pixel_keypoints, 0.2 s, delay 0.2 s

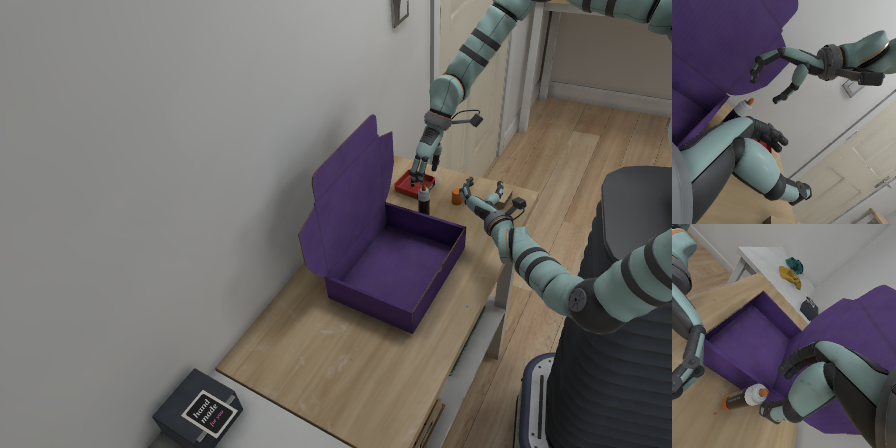R 221 -122 1264, 10 69 71, -67 57 -47, 43, tips 13 11 104, 18 67 105, 4 67 105. L 359 -98 1262, 38 -69 62, 91 14 -40, 55, tips 13 -5 105, 18 -73 105, 3 -73 105. Base. Camera 1723, -12 -73 -67

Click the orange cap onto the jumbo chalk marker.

R612342533618392530602414528t500500500i500500500m500500500 L636489500663441500631436500t500500499i500500500m500501500 B500500500
